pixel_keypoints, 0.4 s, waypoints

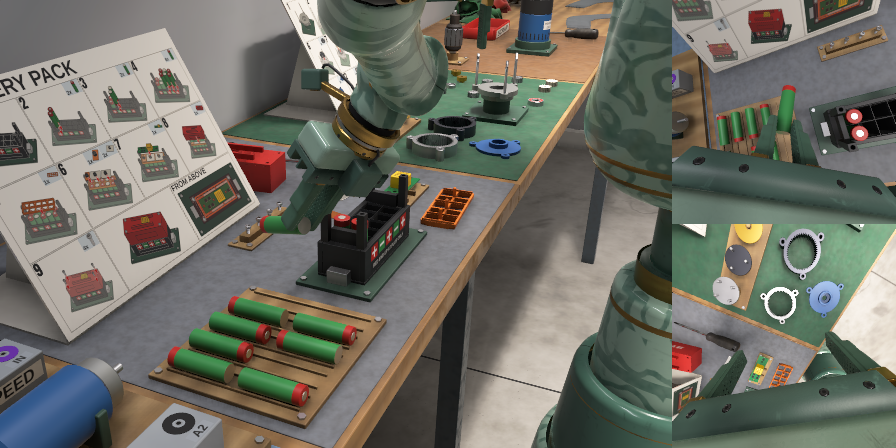R 194 -311 1283, 0 90 43, 98 -9 18, 110. L -39 -7 851, -50 69 52, 73 2 68, 20. Base. Camera 467, 0 -91 -42

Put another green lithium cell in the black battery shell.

R615130500 L524251533492404488466388513 B500500500
